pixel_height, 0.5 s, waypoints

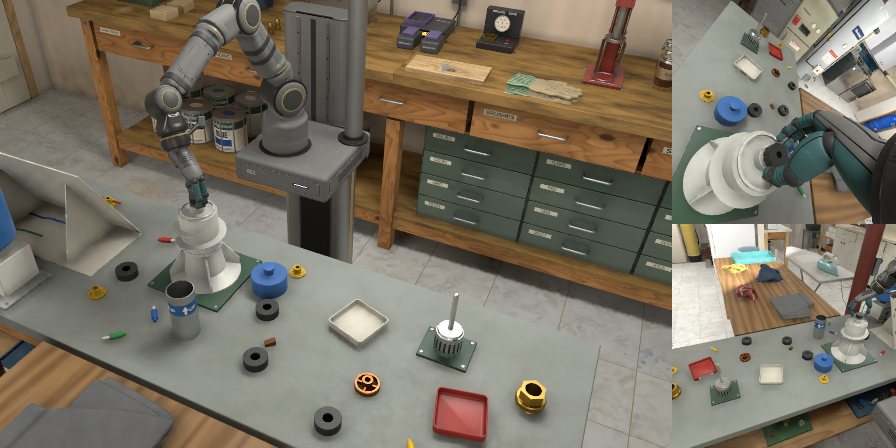R -300 783 1150, -5 100 8, 53 9 -84, 38, tips 12 14 104, 20 65 105, 5 65 105. Base. Camera 1014, 1 60 80, 100 -2 0

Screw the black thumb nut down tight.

R194196231499352500501t500500500i500500500m500500500
